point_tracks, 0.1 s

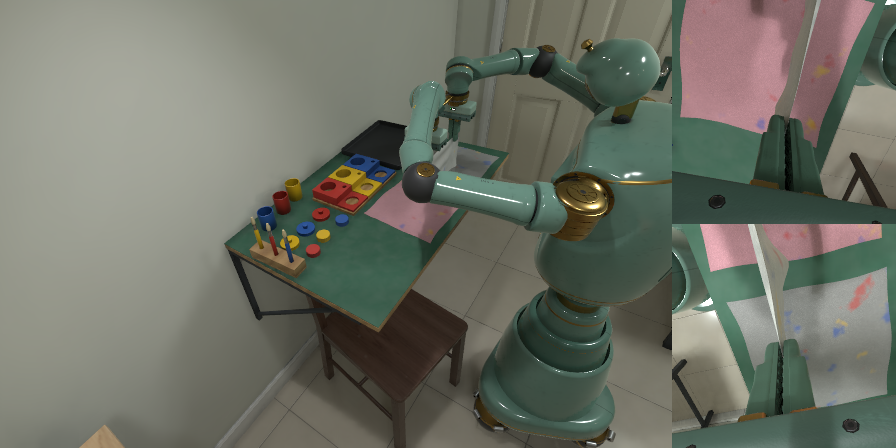R 385 -286 1272, 12 75 65, -79 -33 52, 2. L 265 -176 1163, 11 75 65, 78 33 -52, 2. Base. Camera 1782, -12 -75 -65
0: (455.6, 100.7, 1.195)
1: (455.8, 136.5, 1.266)
2: (449.3, 135.0, 1.278)
10: (424.8, 127.7, 1.085)
11: (426.7, 165.1, 1.157)
12: (420.0, 163.2, 1.168)
base: (0.000, 0.000, 0.000)

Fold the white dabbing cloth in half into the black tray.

0: (455.3, 100.9, 1.194)
1: (455.2, 136.5, 1.267)
2: (449.3, 135.2, 1.277)
10: (424.3, 128.0, 1.084)
11: (426.1, 165.4, 1.157)
12: (419.8, 163.6, 1.168)
base: (0.000, -0.014, 0.000)
